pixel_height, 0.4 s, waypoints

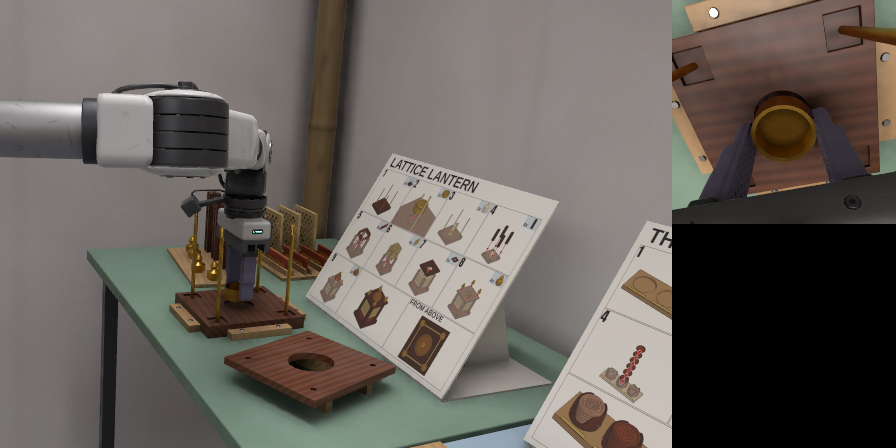R -124 372 1144, 0 100 -1, -49 1 87, 46. Base. Camera 420, 2 22 98, 100 -9 0

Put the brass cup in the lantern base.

R238295033501500500490
